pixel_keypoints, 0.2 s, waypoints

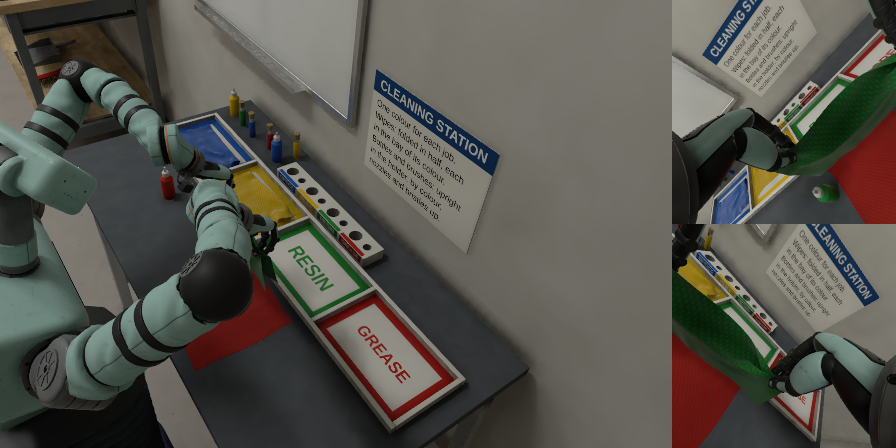R -156 53 1113, -7 72 69, 81 -36 46, 2, tips 13 30 105, 18 44 106, 4 46 105. L -258 -53 1215, -6 73 68, -81 36 -46, 0, tips 11 -34 104, 18 -44 106, 3 -48 105. Base. Camera 1066, 7 -73 -68

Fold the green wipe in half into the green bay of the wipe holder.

R426477512424543512430539510t500503499i500498499m500499499 L385404511385469511393465511t502499500i500503498m500500500 B500499500
